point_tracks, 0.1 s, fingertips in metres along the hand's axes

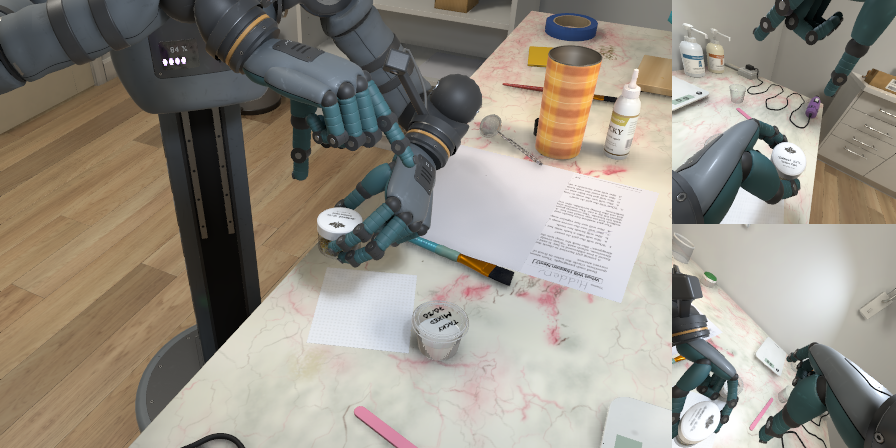R 16 -60 679, 27 88 39, 89 -7 -46, 72, tips 15 -12 123, 16 106 124, 6 43 75, -10 40 66, -22 39 59. L 4 13 809, -78 58 25, -17 -58 80, 42, tips 15 -16 125, 24 -72 126, 6 -74 126, -10 -43 56, -22 -42 51. Camera 594, -2 -81 -59
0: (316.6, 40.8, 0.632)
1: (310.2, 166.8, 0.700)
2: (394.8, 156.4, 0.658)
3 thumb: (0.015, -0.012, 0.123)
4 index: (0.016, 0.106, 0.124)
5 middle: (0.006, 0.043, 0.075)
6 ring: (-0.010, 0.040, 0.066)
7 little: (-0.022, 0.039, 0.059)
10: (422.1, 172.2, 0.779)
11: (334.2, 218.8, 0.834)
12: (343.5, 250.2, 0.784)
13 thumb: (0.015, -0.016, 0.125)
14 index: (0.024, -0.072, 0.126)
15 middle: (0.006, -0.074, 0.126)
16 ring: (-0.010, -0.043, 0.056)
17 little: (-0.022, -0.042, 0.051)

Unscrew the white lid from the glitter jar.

0: (326.8, 45.6, 0.650)
1: (306.0, 160.0, 0.728)
2: (388.9, 162.0, 0.692)
7 little: (-0.021, 0.040, 0.059)
10: (422.2, 172.3, 0.779)
11: (335.3, 222.5, 0.827)
12: (342.4, 246.3, 0.790)
13 thumb: (0.016, -0.032, 0.122)
14 index: (0.023, -0.066, 0.125)
15 middle: (0.006, -0.063, 0.123)
17 little: (-0.022, -0.042, 0.050)
